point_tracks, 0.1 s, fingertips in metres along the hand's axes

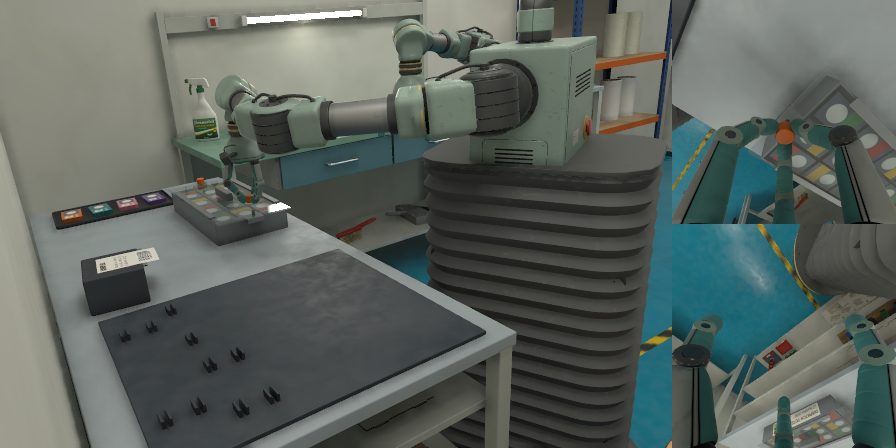R 204 -249 1462, 7 94 34, -62 31 -72, 142, tips 0 -82 147, 71 41 147, -71 41 147. L -204 -66 1302, 8 94 34, -98 14 -17, 17, tips 0 17 146, 14 -8 146, -14 -7 146. Base. Camera 478, -8 -94 -34
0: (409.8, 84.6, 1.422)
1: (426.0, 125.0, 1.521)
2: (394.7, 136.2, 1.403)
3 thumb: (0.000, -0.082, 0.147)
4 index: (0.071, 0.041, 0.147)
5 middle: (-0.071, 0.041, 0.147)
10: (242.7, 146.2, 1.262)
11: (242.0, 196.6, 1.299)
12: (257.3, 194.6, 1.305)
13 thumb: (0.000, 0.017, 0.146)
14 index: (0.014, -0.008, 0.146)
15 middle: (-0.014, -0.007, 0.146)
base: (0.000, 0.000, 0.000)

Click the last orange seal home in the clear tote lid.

0: (409.9, 84.6, 1.422)
1: (426.0, 125.0, 1.521)
2: (394.8, 136.2, 1.403)
10: (244.7, 150.2, 1.283)
11: (246.8, 199.3, 1.321)
12: (255.5, 198.2, 1.325)
13 thumb: (0.000, 0.009, 0.142)
14 index: (0.008, -0.003, 0.143)
15 middle: (-0.010, -0.002, 0.144)
